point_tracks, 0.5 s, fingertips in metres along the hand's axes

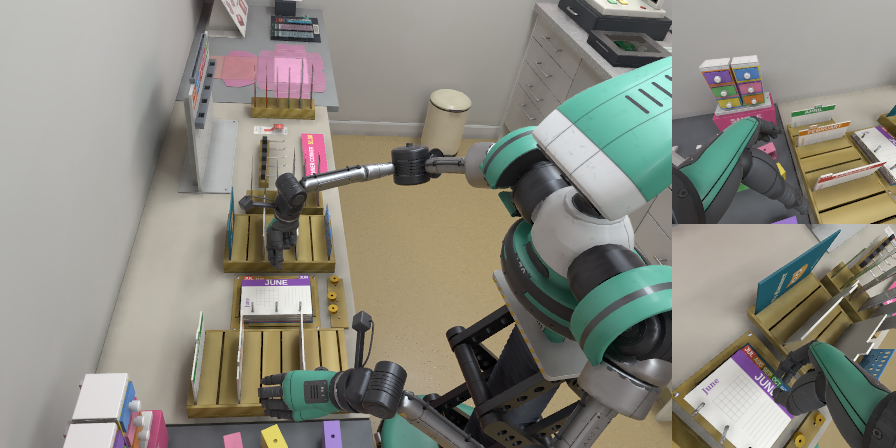R -146 96 1328, 2 98 20, -33 -18 93, 13, tips 15 33 124, 24 61 126, 7 60 125, -10 41 63, -21 39 57. L -65 279 940, -17 26 95, 98 -4 18, 96, tips 15 12 123, 21 -106 124, 4 -106 125, -13 -107 122, -28 -104 102. Base. Camera 1001, 9 -75 -65
0: (274.5, 214.3, 1.304)
1: (278.1, 263.3, 1.313)
2: (275.0, 260.0, 1.343)
3 thumb: (0.015, 0.033, 0.124)
4 index: (0.024, 0.061, 0.126)
5 middle: (0.007, 0.060, 0.125)
6 ring: (-0.010, 0.041, 0.063)
7 little: (-0.021, 0.039, 0.057)
10: (305.8, 382.8, 0.826)
11: (330.3, 377.9, 0.951)
12: (264.9, 383.9, 0.929)
13 thumb: (0.015, 0.012, 0.123)
14 index: (0.021, -0.106, 0.124)
15 middle: (0.004, -0.106, 0.125)
16 ring: (-0.013, -0.107, 0.122)
17 little: (-0.028, -0.104, 0.102)
base: (0.000, 0.000, 0.000)

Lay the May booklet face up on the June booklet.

0: (272.1, 187.7, 1.248)
1: (279.4, 236.9, 1.279)
2: (271.8, 233.2, 1.303)
4 index: (0.023, 0.061, 0.126)
6 ring: (-0.010, 0.041, 0.065)
7 little: (-0.021, 0.039, 0.059)
10: (305.9, 382.9, 0.826)
11: (330.4, 377.9, 0.950)
12: (265.0, 383.9, 0.929)
